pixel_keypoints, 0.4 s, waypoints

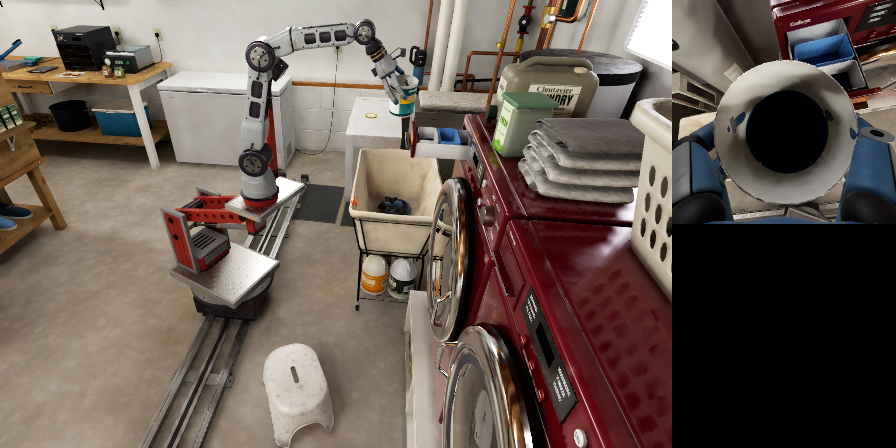R 247 -491 1438, 58 70 41, -27 65 -71, 88, tips 19 -51 146, 18 53 147, -18 51 147, -18 -50 146. Base. Camera 1785, 1 -82 -58

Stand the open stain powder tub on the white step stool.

R539259495555295495556306496t500536494i500441483m500443483r500555483 B500500500
